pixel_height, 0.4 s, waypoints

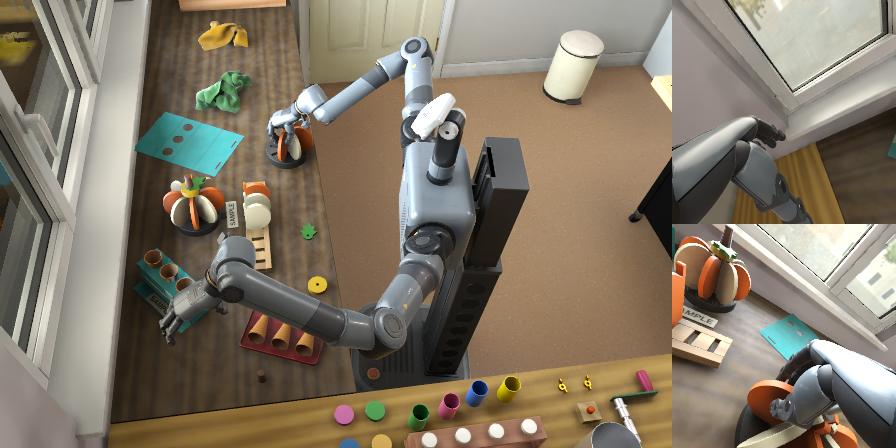R -150 1410 1486, -3 100 0, -98 -3 19, 21, tips 17 28 124, 25 65 125, 6 65 124, -13 41 64. L -270 1115 615, 0 100 0, 93 0 38, 96, tips 17 13 122, 29 -106 123, 6 -107 125, -18 -107 121. Base. Camera 1541, 2 78 62, 100 -3 0

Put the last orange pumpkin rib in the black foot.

R280121213499550499499t500501500i500500500m500499500r500500502 L195318426 B500500500
